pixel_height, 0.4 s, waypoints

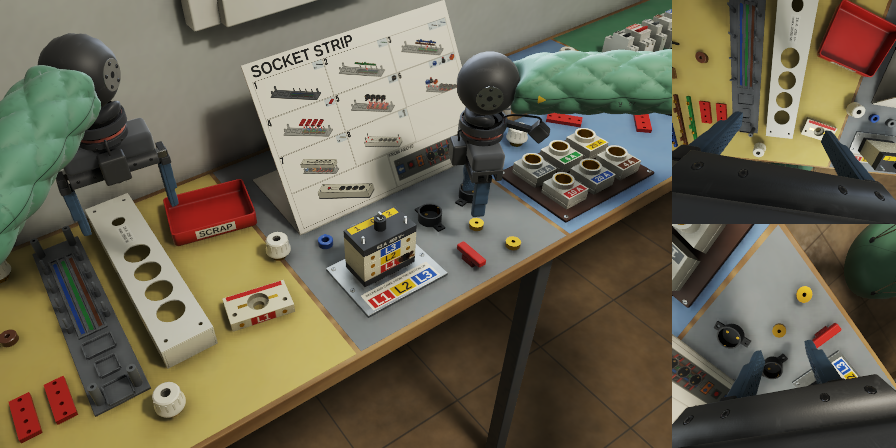R 193 667 797, 0 100 0, 6 0 -100, 57. L -313 545 650, 0 100 0, 89 0 46, 110. Camera 747, -3 67 74, 100 5 0

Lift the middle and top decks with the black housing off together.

R426187133500469500517 L128210201
